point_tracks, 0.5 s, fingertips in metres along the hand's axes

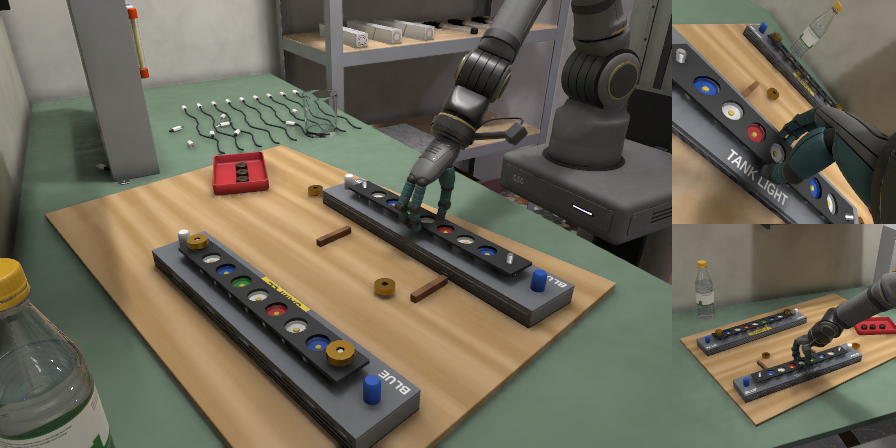R 135 -9 759, 3 89 45, -82 28 -51, 40, tips 13 13 105, 18 65 105, 3 65 105. Base. Camera 411, -3 -88 -47
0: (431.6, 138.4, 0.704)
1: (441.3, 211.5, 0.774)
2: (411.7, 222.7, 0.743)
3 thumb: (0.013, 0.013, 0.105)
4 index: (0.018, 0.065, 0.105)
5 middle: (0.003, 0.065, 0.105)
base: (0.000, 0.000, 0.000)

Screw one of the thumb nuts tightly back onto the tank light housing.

0: (430.9, 126.8, 0.698)
1: (443.3, 200.6, 0.771)
2: (407.9, 213.5, 0.735)
3 thumb: (0.013, 0.007, 0.105)
4 index: (0.018, 0.070, 0.105)
5 middle: (0.003, 0.071, 0.105)
